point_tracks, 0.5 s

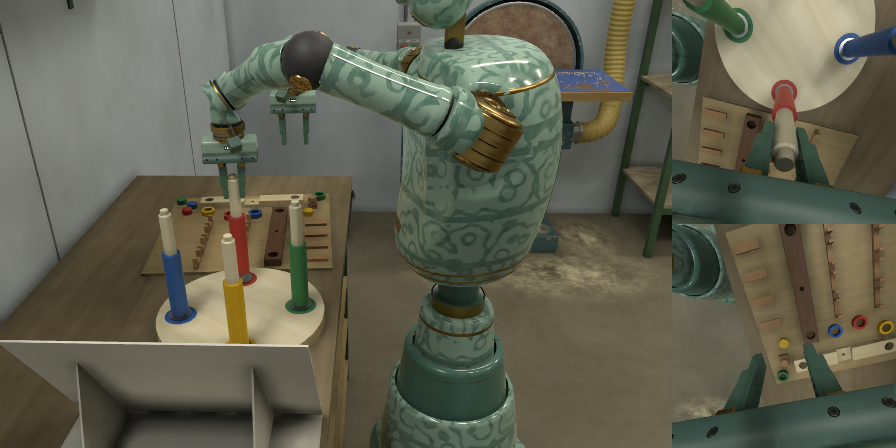R -104 -215 1566, 2 90 44, -100 2 1, 44. L -216 -68 1315, 2 90 44, -100 5 -5, 23. Base. Camera 769, -2 -89 -45
0: (291.6, 91.2, 1.513)
1: (306.7, 137.9, 1.566)
2: (281.5, 138.5, 1.566)
10: (227.9, 136.9, 1.262)
11: (223.1, 191.5, 1.314)
12: (243.5, 190.6, 1.316)
base: (0.000, 0.000, 0.000)

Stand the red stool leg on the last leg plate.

0: (291.8, 91.7, 1.512)
1: (306.8, 138.4, 1.566)
2: (281.6, 138.9, 1.566)
10: (228.4, 140.5, 1.271)
11: (229.0, 194.4, 1.323)
12: (238.4, 194.0, 1.324)
